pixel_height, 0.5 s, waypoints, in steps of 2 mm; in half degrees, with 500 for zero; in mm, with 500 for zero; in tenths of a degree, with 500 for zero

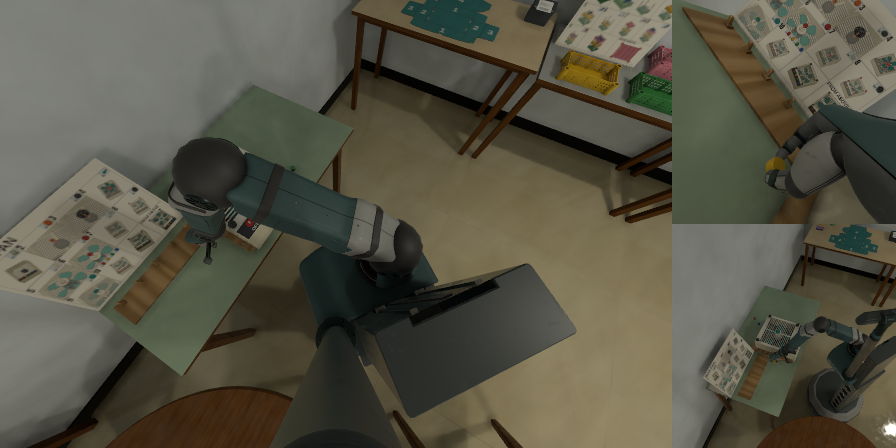R -459 786 225, 0 100 0, -98 0 21, 6, tips 15 32 124, 16 62 125, 7 44 64. Base. Camera 1573, 0 93 36, 100 0 0

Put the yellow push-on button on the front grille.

R206233430500504500494t502515495i502487496m500501499 B500500500
